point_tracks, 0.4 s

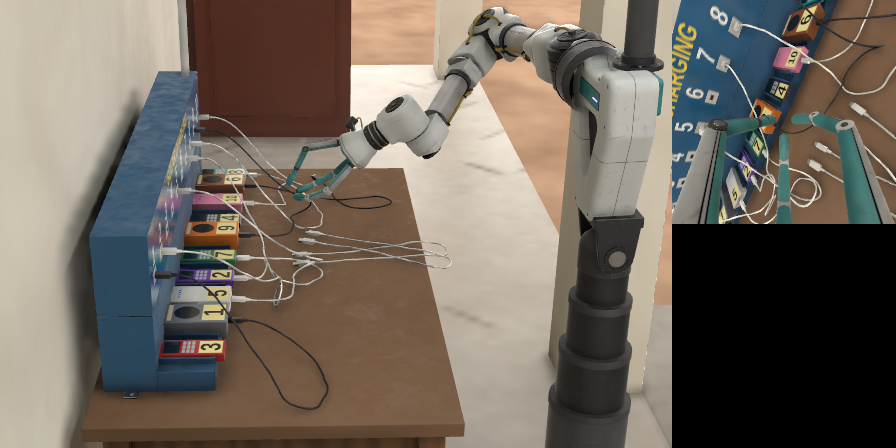R -86 -77 2416, -79 51 34, 60 76 24, 27, tips 0 -20 199, 18 10 199, -17 10 199. Base. Camera 1052, 0 -91 -40
0: (339.1, 158.9, 2.375)
1: (289.0, 179.5, 2.411)
2: (302.2, 196.3, 2.422)
3: (0.000, -0.020, 0.199)
4: (0.018, 0.010, 0.199)
5: (-0.017, 0.010, 0.199)
base: (0.000, 0.000, 0.000)

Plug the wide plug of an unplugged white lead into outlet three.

0: (347.1, 184.0, 2.442)
1: (298.7, 201.9, 2.484)
2: (311.2, 218.5, 2.494)
4: (0.018, 0.010, 0.200)
5: (-0.018, 0.011, 0.199)
